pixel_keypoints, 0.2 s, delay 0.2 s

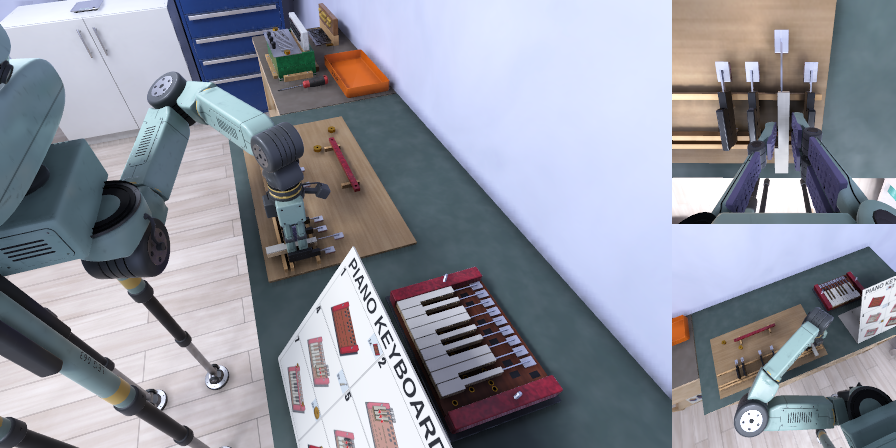R -90 36 779, 4 68 73, 28 69 -66, 19. Base. Camera 641, -4 -68 -73

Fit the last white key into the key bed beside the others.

R451464500458517492460527508 B500500500
